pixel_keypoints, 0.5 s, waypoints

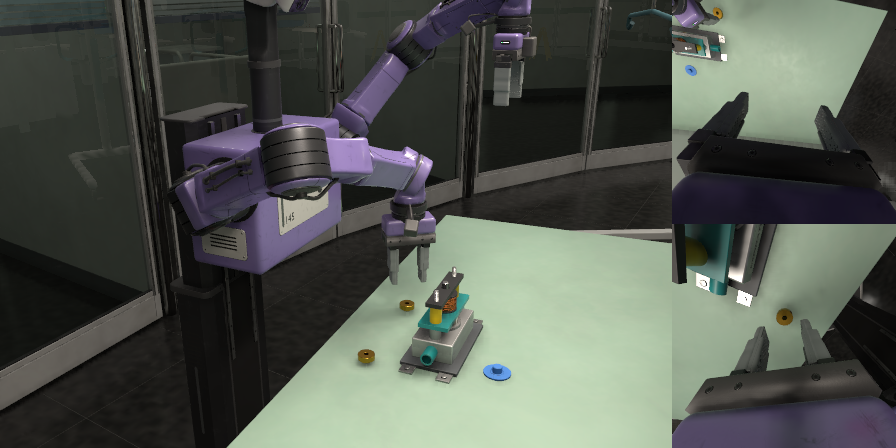R 140 100 1257, 3 94 35, -99 7 -12, 46. L 348 -260 1305, 3 94 35, 47 -32 82, 94. Base. Camera 609, -3 -94 -35

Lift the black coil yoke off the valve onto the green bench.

R592444413609541407572538426 L674216500 B500500500
